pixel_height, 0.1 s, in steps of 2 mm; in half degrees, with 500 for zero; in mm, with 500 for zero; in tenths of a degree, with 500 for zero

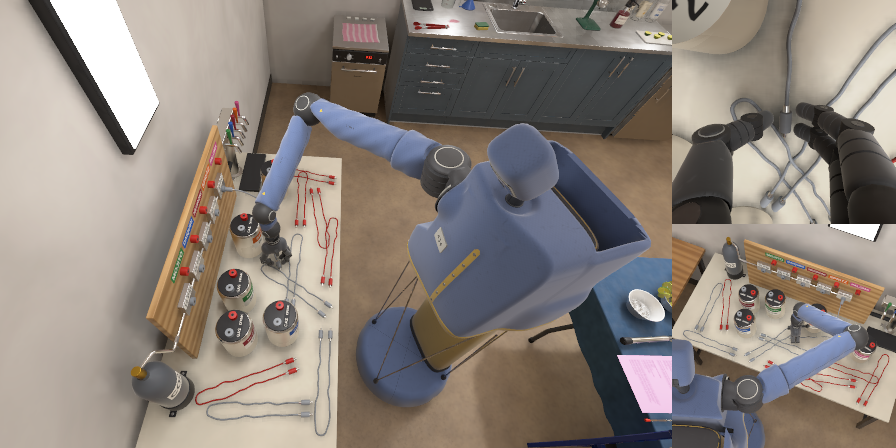R -190 1425 769, 1 100 -1, 92 -1 40, 27, tips 0 -25 177, 15 25 178, -15 25 178. Base. Camera 1460, 5 82 57, 100 -6 0

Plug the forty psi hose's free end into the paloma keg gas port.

R276261012501499500501t500500500i500500501m500500501 B500500500
